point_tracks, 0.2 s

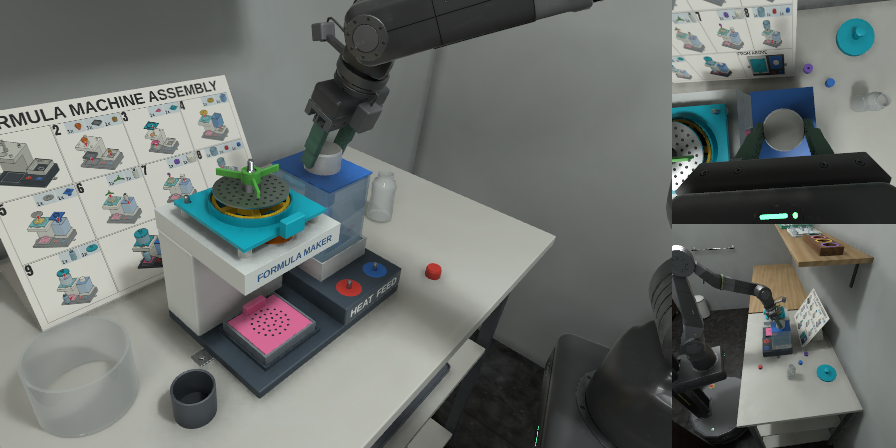R -18 -107 694, -36 63 69, 65 -36 67, 55. Base. Camera 516, 9 -84 -54
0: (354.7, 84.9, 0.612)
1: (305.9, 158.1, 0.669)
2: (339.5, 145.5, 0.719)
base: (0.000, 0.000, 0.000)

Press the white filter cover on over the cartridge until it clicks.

0: (354.4, 85.2, 0.612)
1: (302.7, 159.6, 0.666)
2: (342.1, 144.8, 0.724)
